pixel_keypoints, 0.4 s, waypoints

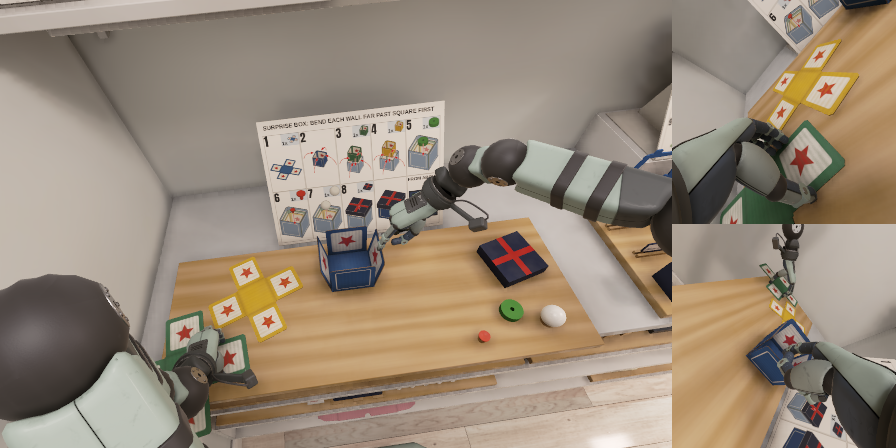R 140 32 704, 6 60 80, -99 13 -3, 0, tips 28 65 80, 24 92 102, 4 34 54, -8 31 50. L -225 261 675, 4 59 81, 32 76 -57, 64, tips 12 2 104, 18 -73 105, 3 -76 105, -10 -74 102. Base. Camera 715, -5 -61 -79

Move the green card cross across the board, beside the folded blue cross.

R574465501i500500500m500499500r500500500 L363668502388722510384671495t501487501i500504500m500501500r500502500 B500500500
